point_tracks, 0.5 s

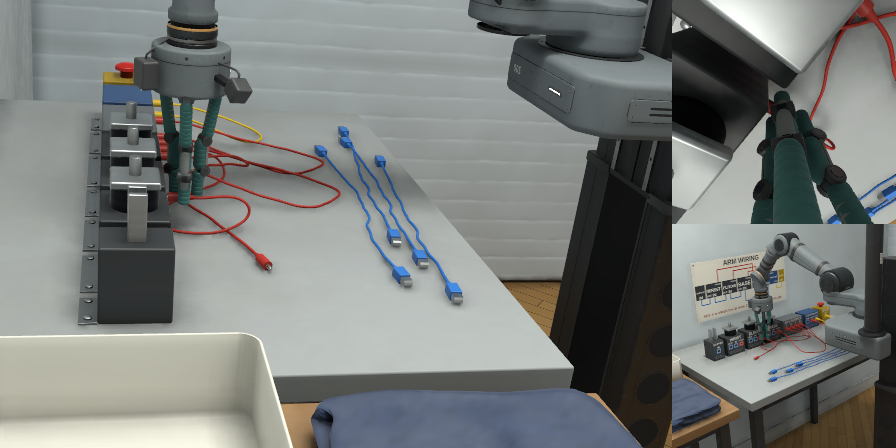R -202 -45 1245, -10 92 38, -5 -38 92, 18. Base. Camera 495, 10 -92 -37
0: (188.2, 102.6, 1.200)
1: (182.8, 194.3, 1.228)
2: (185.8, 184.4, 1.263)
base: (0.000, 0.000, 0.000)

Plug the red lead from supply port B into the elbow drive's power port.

0: (176.5, 101.8, 1.197)
1: (170.5, 193.1, 1.226)
2: (173.5, 184.3, 1.258)
